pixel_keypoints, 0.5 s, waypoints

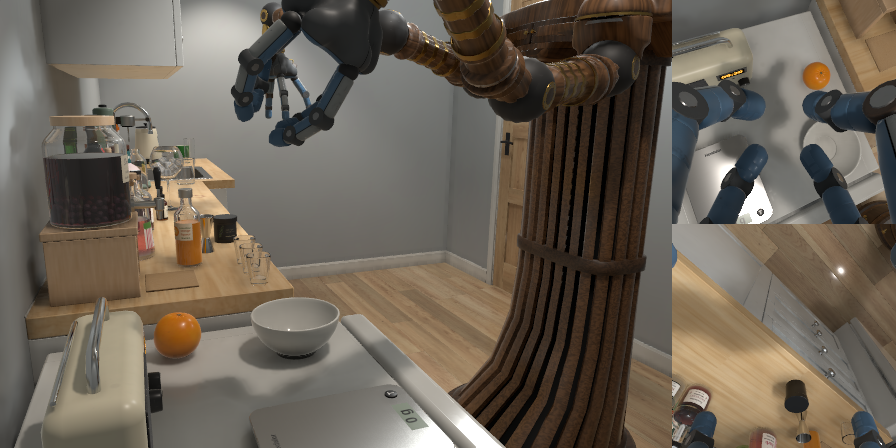R -182 -336 1657, 0 98 22, 34 21 -92, 195, tips 0 -110 179, 109 0 179, 0 109 179, -109 0 179. L -84 -133 667, -63 71 32, -52 -68 51, 48, tips 0 34 179, 33 0 179, 0 -34 179, -33 0 179. Camera 1261, 0 -98 -22

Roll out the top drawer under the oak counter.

R439275501432334501449336501 L405164754354260668377260661t500500499i500500500m500500500r500500500
